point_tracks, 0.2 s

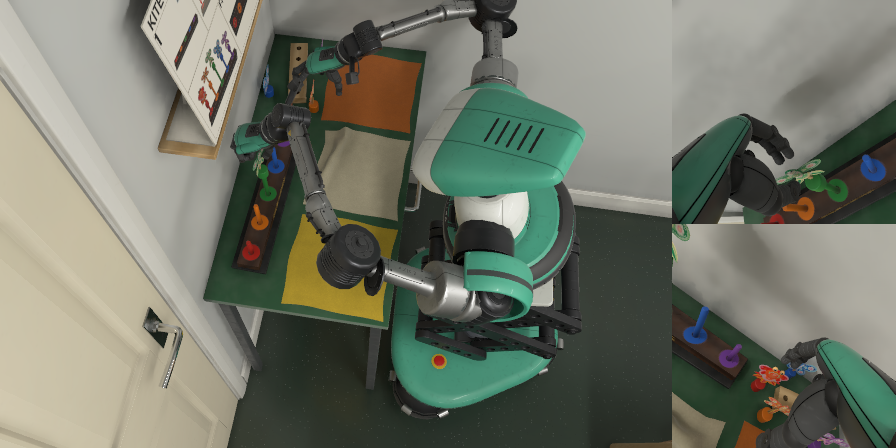R -43 -346 1687, -6 43 90, -99 -17 2, 89, tips 15 -4 124, 24 98 125, 6 102 125, -10 40 66, -22 39 59. L -185 -166 1544, 2 43 90, 97 19 -12, 26, tips 15 -26 124, 24 -67 126, 7 -67 125, -10 -41 66, -21 -39 60. Base. Camera 2293, -2 -45 -89
0: (319.6, 56.2, 1.579)
1: (339.1, 90.9, 1.686)
2: (296.8, 83.7, 1.688)
3: (0.015, -0.004, 0.124)
4: (0.024, 0.098, 0.125)
5: (0.006, 0.102, 0.125)
6: (-0.010, 0.040, 0.066)
7: (-0.022, 0.039, 0.059)
10: (248.4, 122.7, 1.436)
11: (265.3, 153.7, 1.541)
12: (246.2, 150.2, 1.547)
13: (0.015, -0.026, 0.124)
14: (0.024, -0.067, 0.126)
15: (0.007, -0.067, 0.125)
16: (-0.010, -0.041, 0.066)
17: (-0.021, -0.039, 0.060)
base: (0.000, 0.000, 0.000)

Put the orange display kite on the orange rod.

0: (318.6, 56.4, 1.584)
1: (334.3, 89.4, 1.692)
2: (301.0, 84.0, 1.694)
3: (0.015, 0.009, 0.124)
4: (0.024, 0.086, 0.125)
5: (0.006, 0.090, 0.125)
7: (-0.021, 0.039, 0.059)
10: (248.7, 118.6, 1.406)
11: (265.9, 150.6, 1.511)
12: (246.5, 146.9, 1.517)
13: (0.015, -0.025, 0.124)
